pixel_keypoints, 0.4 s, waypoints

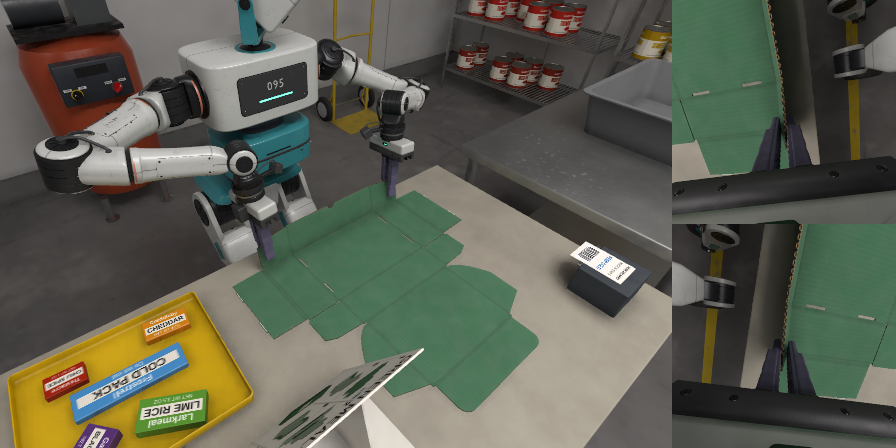R -168 69 978, 11 79 60, 66 40 -64, 10. L 154 -98 1180, 2 84 55, -60 -43 67, 10. Base. Camera 734, 1 -76 -65

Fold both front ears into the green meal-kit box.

R427476510427537497434545497 L547395490549446497555450502 B500500500
